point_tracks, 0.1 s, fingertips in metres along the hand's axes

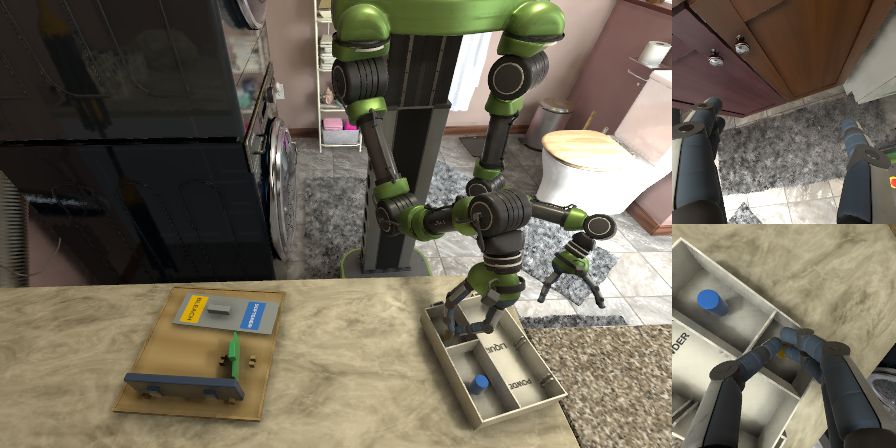R 231 197 630, -45 79 41, -79 -57 24, 0, tips 0 -10 145, 12 4 147, -12 7 147. L 713 232 992, 8 99 12, -90 2 43, 126, tips 0 75 145, 12 -74 147, -12 -74 147. Camera 1643, 0 -71 -70
0: (495.2, 279.9, 0.581)
1: (459.1, 327.9, 0.628)
2: (450.1, 321.3, 0.632)
3 thumb: (0.000, -0.010, 0.145)
4 index: (0.012, 0.004, 0.147)
5 middle: (-0.012, 0.007, 0.147)
10: (569.1, 260.8, 0.978)
11: (540.8, 297.4, 1.023)
12: (598.9, 301.2, 0.961)
13 thumb: (0.000, 0.075, 0.145)
14 index: (0.012, -0.074, 0.147)
15 middle: (-0.012, -0.074, 0.147)

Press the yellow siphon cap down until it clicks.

0: (493.1, 283.3, 0.588)
1: (457.6, 330.4, 0.635)
2: (448.7, 323.8, 0.640)
3 thumb: (0.000, -0.007, 0.145)
5 middle: (-0.012, 0.005, 0.147)
10: (569.1, 260.9, 0.978)
11: (540.8, 297.5, 1.023)
12: (598.9, 301.2, 0.961)
